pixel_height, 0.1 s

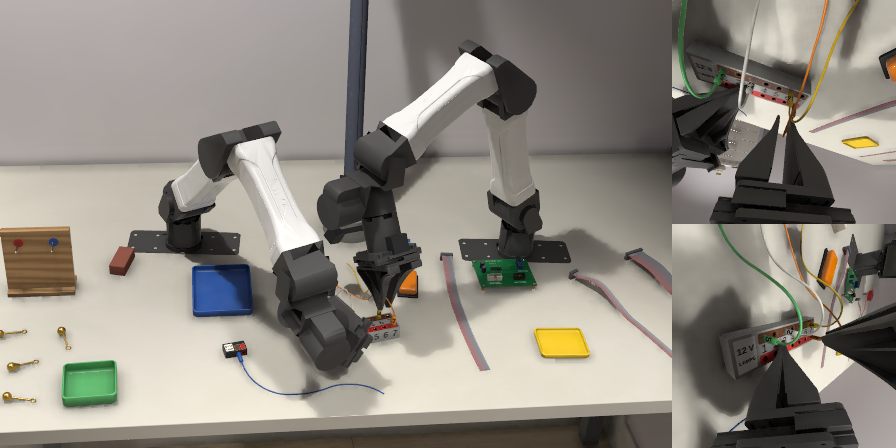R 72 1128 1400, 59 67 45, 55 -74 38, 0. L 125 1096 1427, 24 86 -44, 86 2 51, 12. Camera 1160, 3 55 83, 100 -5 0

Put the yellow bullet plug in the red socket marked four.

R348326031 L383303062500500500501
